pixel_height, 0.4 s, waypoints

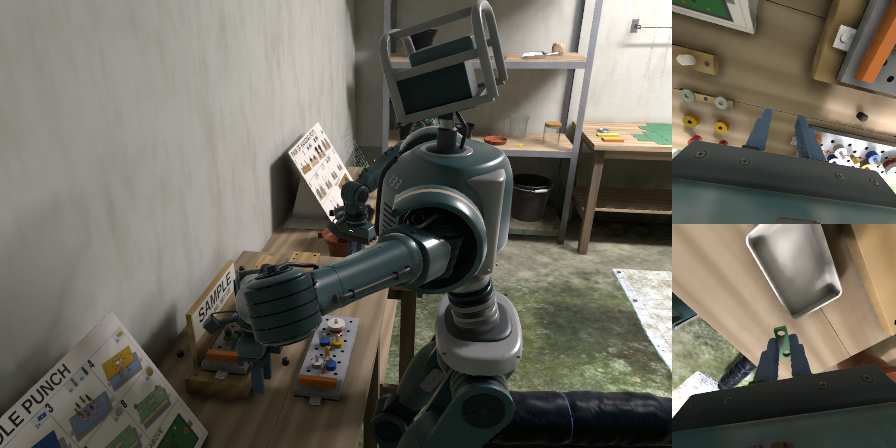R 42 725 1384, 1 100 0, -82 1 58, 16. L -159 694 836, 0 100 -1, 18 1 98, 33. Base. Camera 781, -1 40 92, 100 2 0

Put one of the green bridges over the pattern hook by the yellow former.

R339275065501542500484 L262379086 B500500500
